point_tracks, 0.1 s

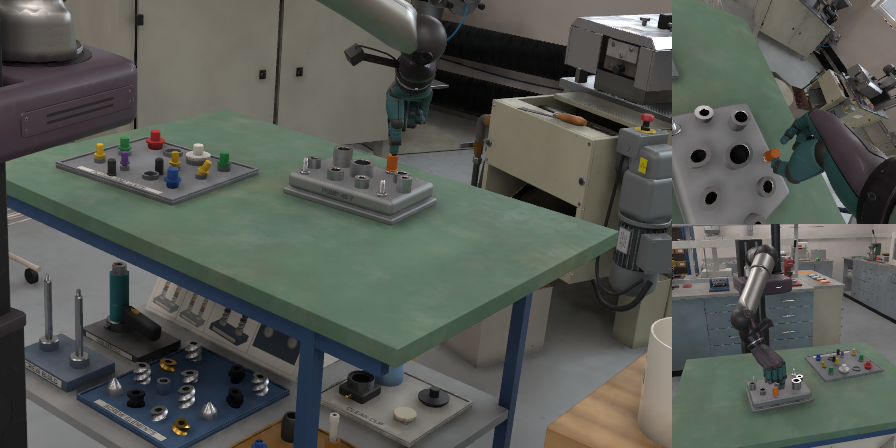R 99 -138 1859, -9 92 38, -1 -38 93, 14, tips 15 26 124, 15 68 125, 6 43 73, -10 41 65, -21 39 59. Base. Camera 621, 7 -93 -36
0: (400.5, 74.2, 1.813)
1: (393.4, 145.6, 1.843)
2: (392.2, 139.4, 1.874)
3: (0.015, 0.026, 0.124)
4: (0.015, 0.068, 0.125)
5: (0.006, 0.043, 0.073)
6: (-0.010, 0.041, 0.065)
7: (-0.021, 0.039, 0.059)
base: (0.000, 0.000, 0.000)

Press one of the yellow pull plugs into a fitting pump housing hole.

0: (376.0, 64.2, 1.801)
1: (363.2, 134.4, 1.836)
2: (361.6, 128.9, 1.861)
3: (0.015, 0.028, 0.124)
4: (0.015, 0.067, 0.125)
5: (0.007, 0.043, 0.074)
6: (-0.010, 0.041, 0.066)
